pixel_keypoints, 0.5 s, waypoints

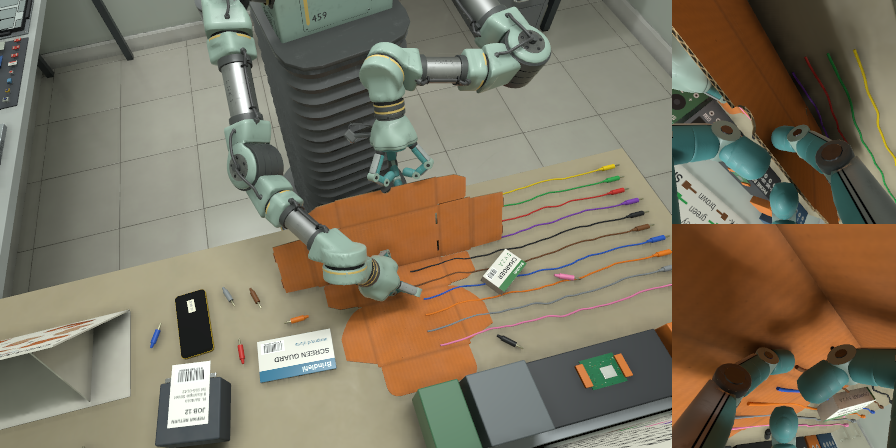R 140 141 979, 53 30 79, 68 -71 -19, 10, tips 0 1 146, 17 9 108, -17 9 108. L 132 -80 920, 18 87 47, -16 -44 88, 11, tips 0 -2 145, 17 -9 108, -17 -10 108. Base. Camera 944, -7 -49 -87

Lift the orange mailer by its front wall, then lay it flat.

R535580514551607515567584512t500466511i500501500m500500500 L541359638547432614552437609t500500501i499500500m501500501 B500500500
